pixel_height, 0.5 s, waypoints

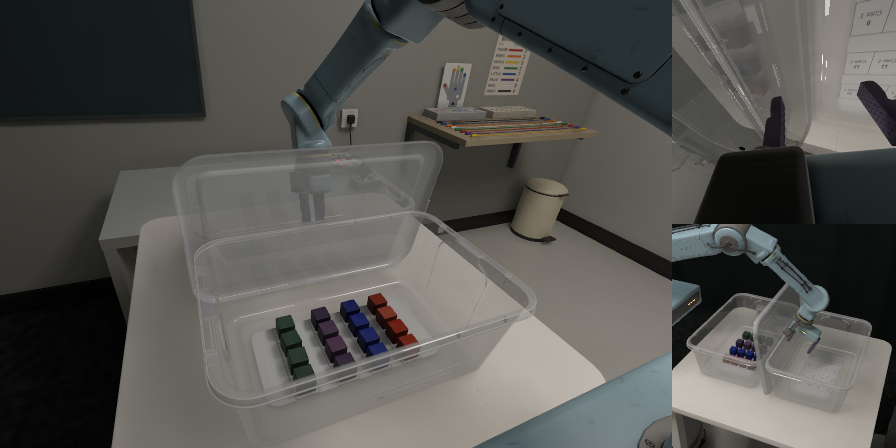R -11 311 558, 15 93 -35, -36 38 85, 72. Base. Camera 441, 3 49 87, 100 -6 0

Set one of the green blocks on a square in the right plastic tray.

R324228129500500500500
